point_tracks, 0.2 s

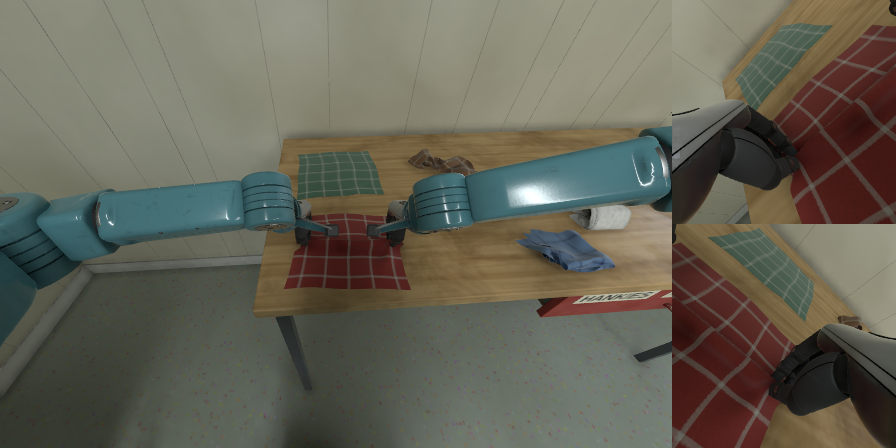R 127 38 530, 0 71 71, 3 -71 71, 0, tips 17 44 122, 21 58 125, 4 58 125. L -72 38 535, 1 71 70, -2 70 -71, 0, tips 18 -46 122, 22 -59 125, 4 -52 121. Base. Head 0 45. Camera 1227, 0 -71 -71
0: (403.6, 197.6, 0.446)
1: (393.3, 243.8, 0.523)
2: (392.0, 236.9, 0.537)
3: (0.017, 0.044, 0.122)
4: (0.021, 0.058, 0.125)
5: (0.004, 0.058, 0.125)
10: (296.2, 197.4, 0.451)
11: (302.1, 243.4, 0.528)
12: (303.2, 236.7, 0.542)
13: (0.018, -0.046, 0.122)
14: (0.022, -0.059, 0.125)
15: (0.004, -0.052, 0.121)
base: (0.000, 0.000, 0.000)
head: (0.000, 0.784)

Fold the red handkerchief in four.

0: (405.5, 187.8, 0.437)
1: (394.8, 236.1, 0.515)
2: (393.4, 229.3, 0.529)
3: (0.019, 0.072, 0.106)
4: (0.019, 0.034, 0.114)
5: (0.005, 0.046, 0.119)
10: (296.1, 188.1, 0.443)
11: (302.1, 236.2, 0.520)
12: (303.2, 229.5, 0.534)
13: (0.020, -0.075, 0.106)
14: (0.019, -0.035, 0.114)
15: (0.004, -0.049, 0.119)
